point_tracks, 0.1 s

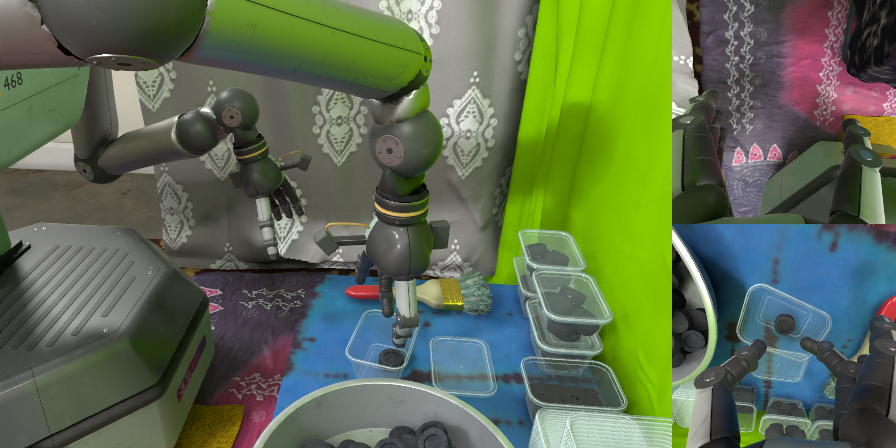R 71 118 685, 0 88 48, -17 -48 86, 37, tips 0 -29 145, 23 91 138, 0 26 147, -23 90 138. L -103 10 1029, 28 86 44, -10 48 -87, 126, tips 0 76 145, 23 -74 147, 0 -74 147, -23 -74 147. Camera 509, 0 -88 -48
0: (398.2, 233.9, 0.628)
1: (398.7, 332.7, 0.661)
2: (386.8, 303.9, 0.710)
3: (0.000, -0.029, 0.145)
4: (0.023, 0.091, 0.138)
5: (0.000, 0.026, 0.147)
6: (-0.023, 0.090, 0.138)
10: (258.2, 170.4, 0.977)
11: (271.8, 248.6, 0.966)
12: (286.9, 210.4, 1.093)
13: (0.000, 0.076, 0.145)
14: (0.023, -0.074, 0.147)
15: (0.000, -0.074, 0.147)
16: (-0.023, -0.074, 0.147)

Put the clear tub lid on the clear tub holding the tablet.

0: (431.0, 228.5, 0.623)
1: (427.3, 328.3, 0.656)
2: (418.0, 299.5, 0.706)
3: (0.000, -0.028, 0.145)
4: (0.023, 0.101, 0.130)
6: (-0.023, 0.100, 0.130)
10: (258.3, 170.6, 0.978)
11: (271.9, 248.8, 0.966)
12: (287.0, 210.6, 1.094)
